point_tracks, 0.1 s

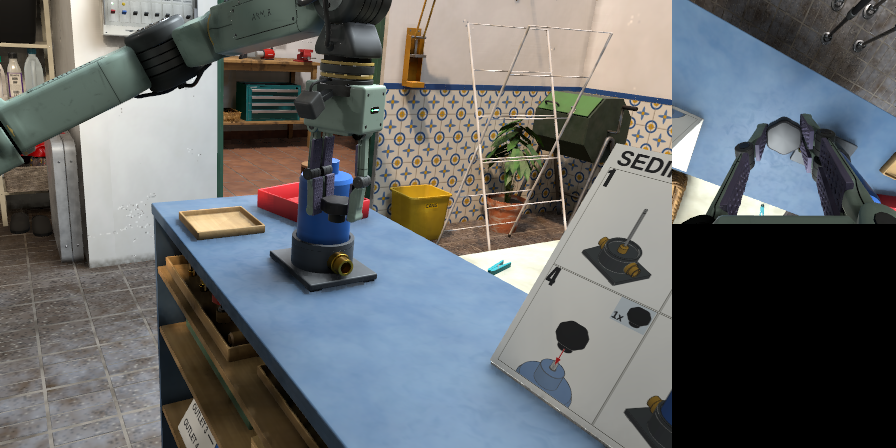R 2 -27 735, -7 95 31, -82 -23 52, 39. Base. Camera 371, 7 -95 -32
0: (343.5, 105.1, 0.697)
1: (356.4, 206.4, 0.719)
2: (317.6, 196.5, 0.750)
base: (0.000, 0.000, 0.000)

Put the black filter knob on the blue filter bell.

0: (343.9, 68.4, 0.712)
1: (355.2, 167.3, 0.742)
2: (319.4, 161.7, 0.759)
